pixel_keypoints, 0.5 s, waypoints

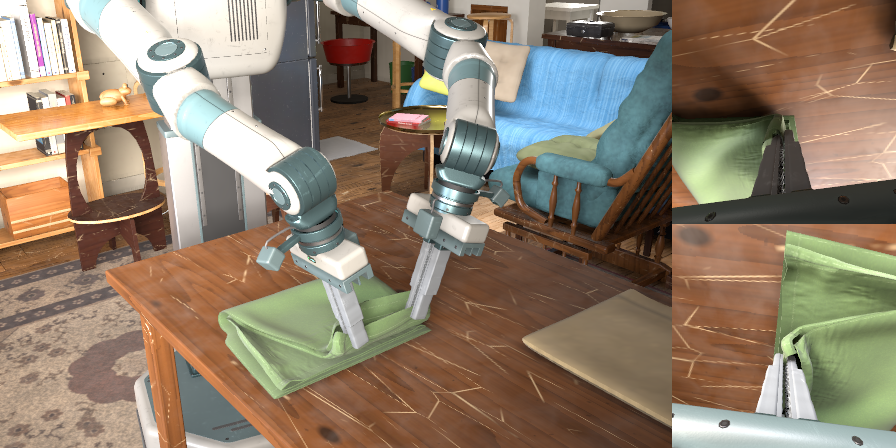R 29 161 1026, 28 83 48, -57 -26 78, 4. L 123 130 1087, -26 92 29, 56 39 -73, 3. Base. Camera 567, -3 -93 -37

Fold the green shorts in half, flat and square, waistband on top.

R498567495539682470513661503 L607519493601643473573616502 B500500500
